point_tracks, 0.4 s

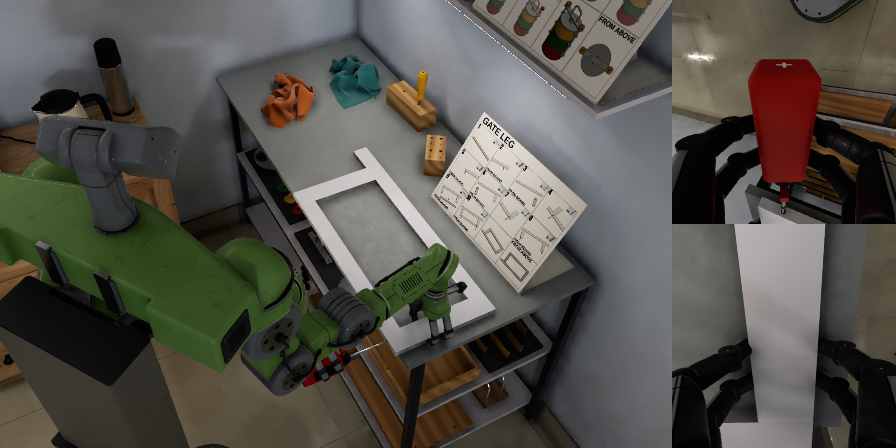R 236 261 1737, 1 68 73, 44 65 -62, 52, tips 19 -34 145, 18 34 146, -18 34 145, -18 -34 145. L -22 344 1661, 37 76 54, -41 -39 83, 34, tips 19 24 145, 18 -26 144, -18 -25 144, -18 25 145. Base. Camera 1463, -1 -68 -73
0: (432.3, 297.7, 1.649)
1: (420.6, 315.7, 1.759)
2: (435.6, 337.0, 1.715)
3: (0.019, -0.034, 0.145)
4: (0.018, 0.034, 0.146)
5: (-0.018, 0.034, 0.145)
6: (-0.018, -0.034, 0.145)
10: (306.5, 331.6, 1.597)
11: (321.3, 358.9, 1.684)
12: (330.3, 371.4, 1.639)
13: (0.019, 0.024, 0.145)
14: (0.018, -0.026, 0.144)
15: (-0.018, -0.025, 0.144)
16: (-0.018, 0.025, 0.145)
base: (0.000, 0.000, 0.000)

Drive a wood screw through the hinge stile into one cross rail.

0: (428.5, 301.1, 1.651)
1: (418.3, 321.0, 1.757)
2: (430.2, 338.1, 1.721)
3: (0.018, 0.015, 0.119)
4: (0.018, -0.030, 0.100)
5: (-0.018, -0.030, 0.101)
6: (-0.018, 0.029, 0.101)
10: (310.6, 328.1, 1.595)
11: (326.9, 357.1, 1.675)
12: (333.4, 366.1, 1.643)
13: (0.018, -0.019, 0.119)
14: (0.017, 0.032, 0.096)
15: (-0.019, 0.033, 0.095)
16: (-0.019, -0.033, 0.099)
